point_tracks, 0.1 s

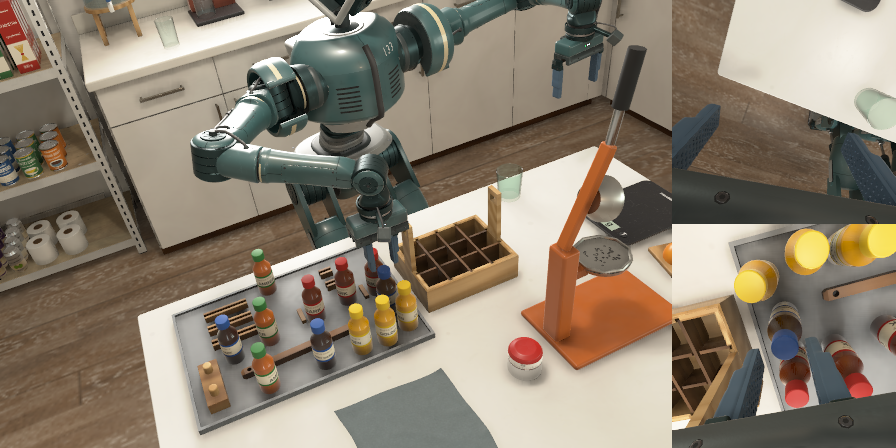R 95 74 1233, 16 78 60, -92 34 -20, 39. L 584 -341 1482, 15 78 61, -85 41 -32, 110. Base. Camera 1720, -15 -78 -61
0: (375.0, 212.5, 1.161)
1: (395.0, 254.4, 1.239)
2: (368.7, 264.6, 1.227)
10: (578.8, 35.6, 1.410)
11: (554.7, 92.4, 1.462)
12: (593.5, 74.3, 1.503)
base: (0.000, 0.000, 0.000)

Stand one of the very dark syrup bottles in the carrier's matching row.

0: (375.7, 220.2, 1.174)
1: (395.4, 261.1, 1.252)
2: (369.5, 271.2, 1.241)
10: (578.8, 35.6, 1.410)
11: (554.7, 92.5, 1.462)
12: (593.5, 74.3, 1.503)
